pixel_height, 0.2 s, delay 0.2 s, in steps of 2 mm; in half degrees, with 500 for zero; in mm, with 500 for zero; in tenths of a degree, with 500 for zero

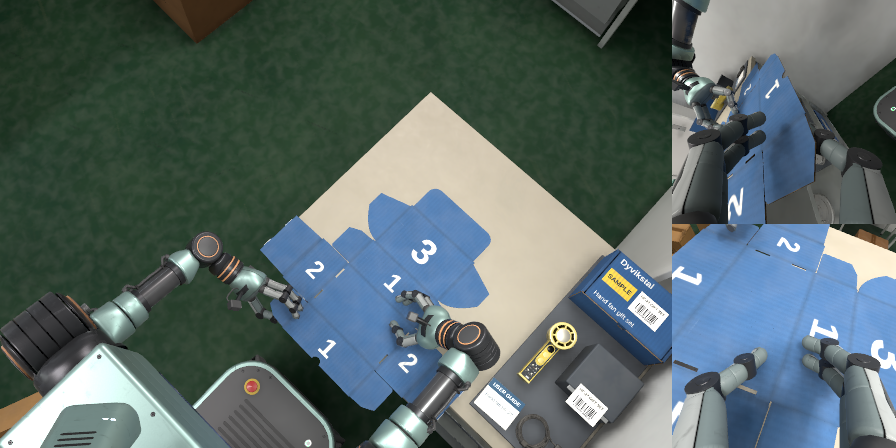R 141 1393 207, -54 75 38, 39 -18 90, 38, tips 0 -27 144, 12 28 147, -12 28 147. L -105 1405 205, 76 37 -54, -58 76 -29, 40, tips 0 29 146, 12 -28 147, -12 -28 146. Base. Camera 2234, 0 96 28, 100 0 0

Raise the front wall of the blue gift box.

R399313416501501499504t500496503i500500500m500500500 L296320427496497507499t500500500i500500500m500500500 B500500500
